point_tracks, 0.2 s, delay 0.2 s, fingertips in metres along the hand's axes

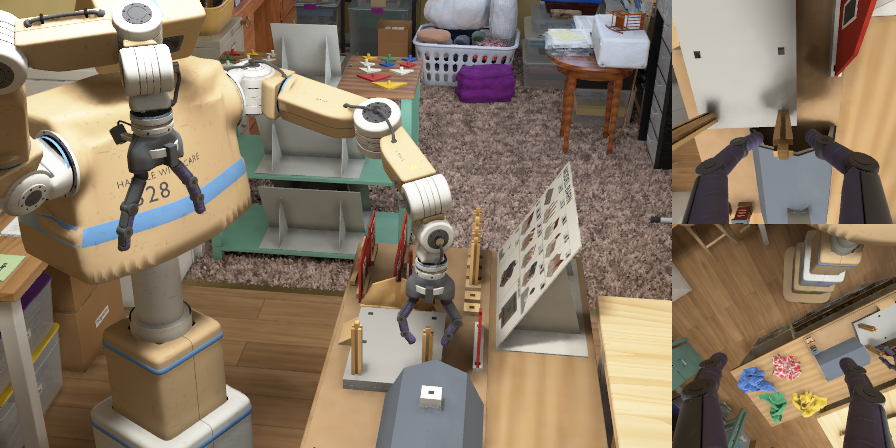R -256 -2 1413, 1 89 46, 63 -37 68, 126, tips 0 -74 146, 0 74 147. L 179 221 1847, 1 89 46, 99 6 -14, 48, tips 0 33 146, 0 -32 147. Base. Camera 1181, -1 -89 -46
0: (154.1, 146.8, 1.358)
1: (123.7, 240.1, 1.364)
2: (198.2, 204.2, 1.463)
3 thumb: (0.000, -0.074, 0.146)
4 index: (0.000, 0.074, 0.147)
10: (429.5, 284.0, 1.792)
11: (444.9, 338.6, 1.842)
12: (409.8, 335.8, 1.851)
13 thumb: (0.000, 0.033, 0.146)
14 index: (0.000, -0.032, 0.147)
base: (0.000, 0.000, 0.000)

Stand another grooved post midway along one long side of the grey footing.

0: (154.0, 146.8, 1.358)
1: (123.6, 240.0, 1.364)
2: (198.1, 204.1, 1.463)
10: (430.0, 261.1, 1.769)
11: (445.6, 317.0, 1.819)
12: (410.1, 314.3, 1.829)
